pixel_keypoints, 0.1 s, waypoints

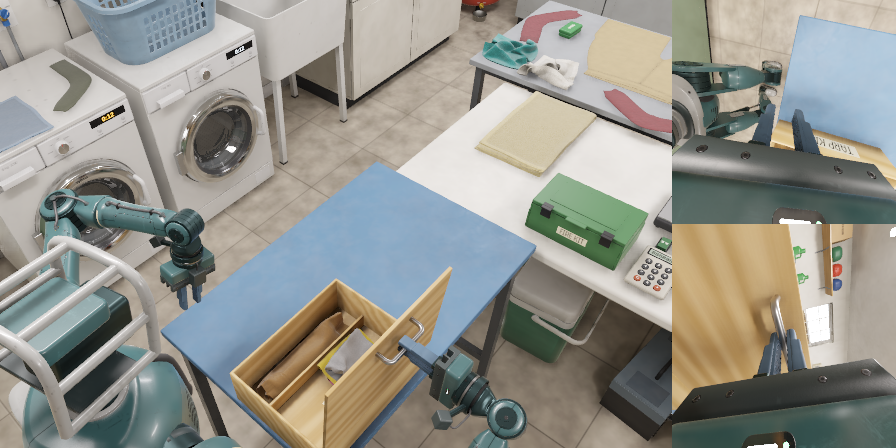R 127 220 1061, -74 -48 47, -1 -69 -73, 10. L -329 172 1329, -10 80 60, 68 -38 62, 25. Base. Camera 2084, -4 -70 -72

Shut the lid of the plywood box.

R622739501567684499567672502 L352552499363605500346619501 B500501500
